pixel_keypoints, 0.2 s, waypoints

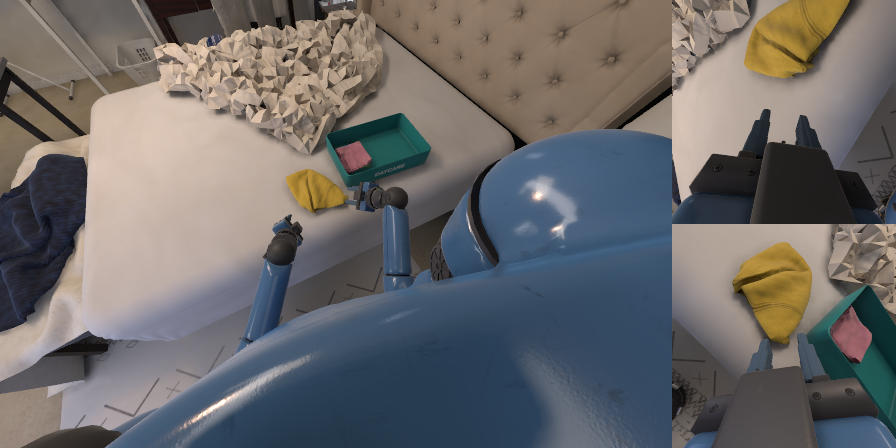R 56 -106 844, -52 -16 84, 15 -98 -9, 38. L -160 -3 812, -6 -36 93, 54 77 33, 38. Base. Camera 809, 0 -48 -88

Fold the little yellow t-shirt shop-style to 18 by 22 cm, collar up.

R531470529509477522510454517 L460517532469504526459486525 B500500500
